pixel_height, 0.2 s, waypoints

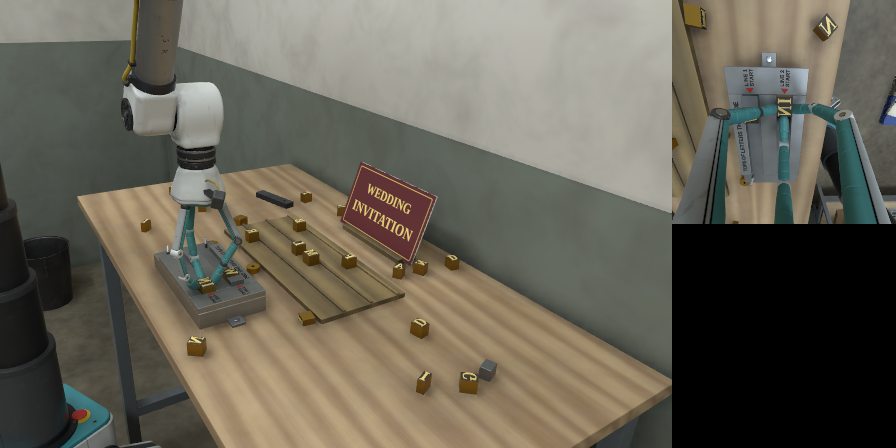R -212 476 840, -1 100 -2, -100 -1 -7, 16, tips 0 -17 199, 15 11 200, -7 4 197. Base. Camera 529, 1 40 92, 100 -3 0

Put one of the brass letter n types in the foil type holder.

R202278054499500501507t500496500i504502500m497502500 B500499500
